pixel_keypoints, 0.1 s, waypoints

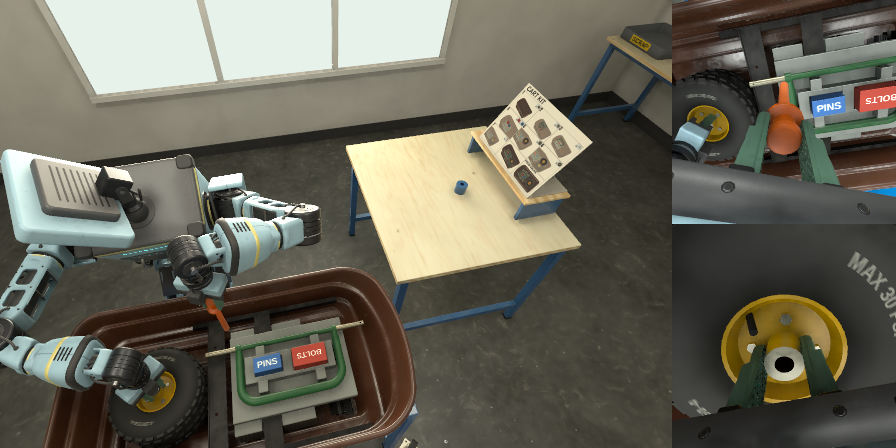R -513 474 1045, 0 64 77, 51 -66 55, 32. L -315 203 940, 0 64 77, 98 14 -12, 28. Base. Camera 1227, 0 -64 -77

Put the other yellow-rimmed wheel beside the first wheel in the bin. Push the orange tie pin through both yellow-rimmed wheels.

R303727500317751508323741492 L363580500381618502374615498 B500500500
